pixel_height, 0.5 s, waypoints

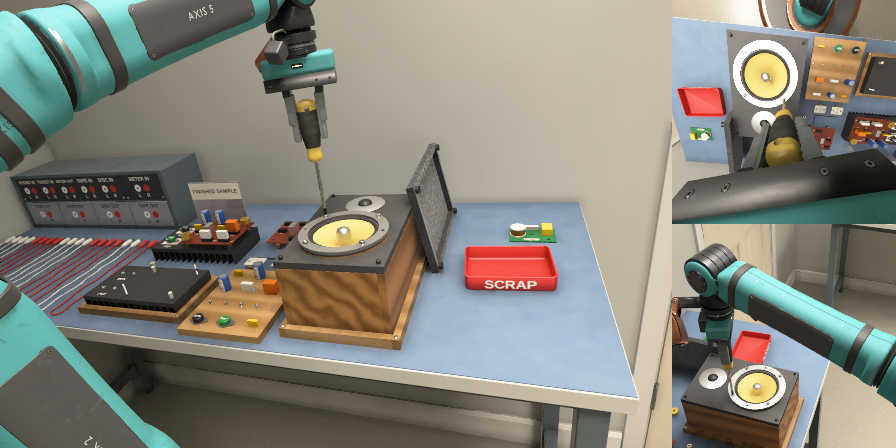R -68 169 739, 0 100 -1, -100 0 1, 32. Camera 476, -6 42 91, 99 15 0

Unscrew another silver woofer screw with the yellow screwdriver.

R310132305500347502490
